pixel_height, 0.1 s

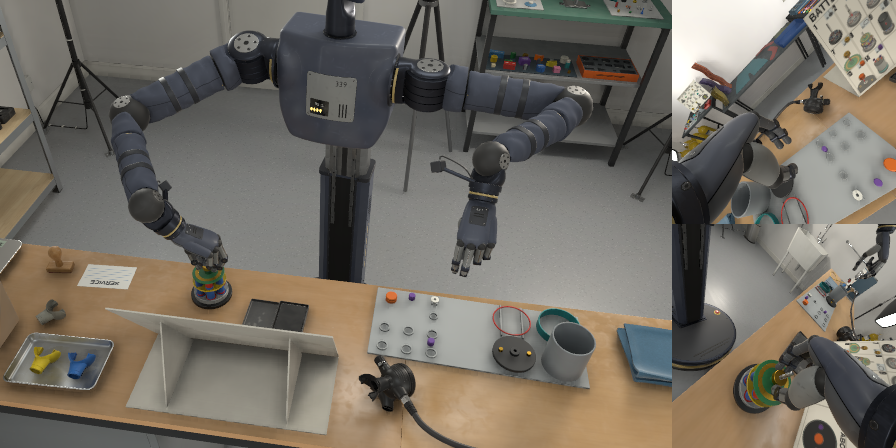R -273 1007 990, 0 100 0, 100 0 6, 21, tips 15 28 125, 24 64 126, 6 63 126, -10 40 66, -21 39 59. L 290 879 889, 0 100 0, 27 0 96, 31, tips 15 -24 125, 24 -70 126, 6 -70 125, -10 -40 66, -21 -39 59. Base. Camera 1112, 2 66 75, 100 -3 0

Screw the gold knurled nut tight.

R206263105500546500482t501513496i499494498m500495497r500500497l500500498 L460260234500500500499m500500500r500499500l500500500 B500500500
